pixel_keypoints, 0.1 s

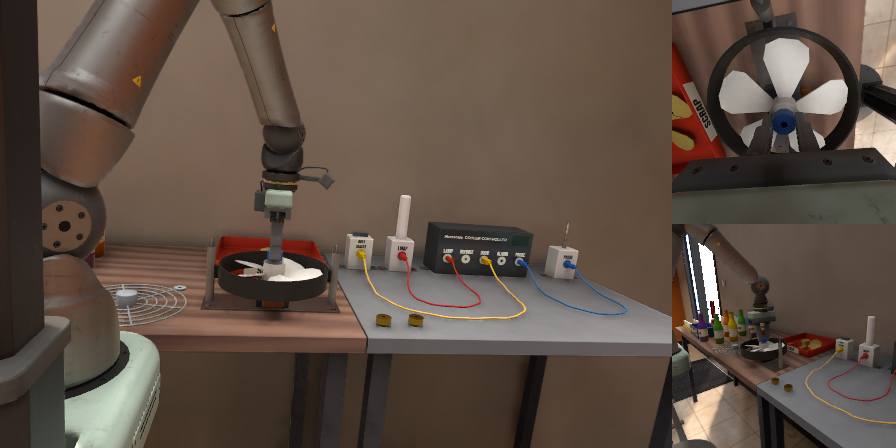R -115 52 886, -9 98 18, 9 19 -98, 27. Base. Camera 1130, 9 -98 -18

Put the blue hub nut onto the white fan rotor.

R444447501442538486437541517 B500500500
